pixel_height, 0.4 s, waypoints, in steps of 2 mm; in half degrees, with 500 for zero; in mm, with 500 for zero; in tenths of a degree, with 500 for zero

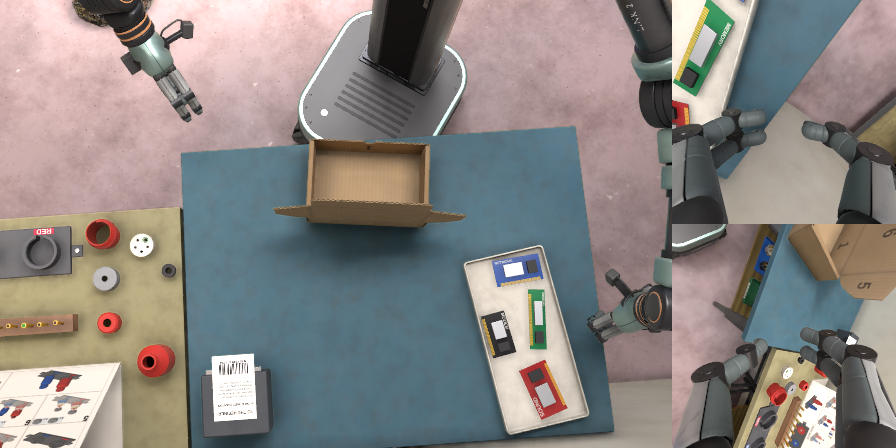R -266 1127 386, 34 79 -50, 46 -61 -65, 36, tips 0 -27 146, 12 26 146, -12 25 146. L 509 1238 26, 0 100 0, 81 0 59, 34, tips 0 26 130, 12 -25 131, -12 -25 130. Base. Camera 2161, 0 99 15, 100 0 0

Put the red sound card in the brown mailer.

R185104517500500500501t500499500i500500500m500501500 L612311461500500500501t500500500i500501500m500500500 B561551411
